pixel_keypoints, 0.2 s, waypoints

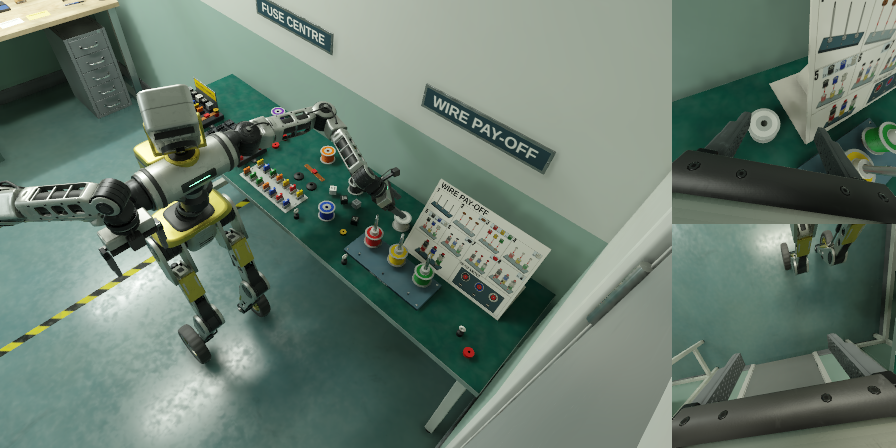R -469 79 1054, -4 64 77, 71 -52 48, 110. L 232 -66 1590, 67 43 60, 9 76 -64, 84. Base. Camera 1315, 4 -64 -77

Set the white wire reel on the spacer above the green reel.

R290500500 L545455530568492530563462528 B500500500
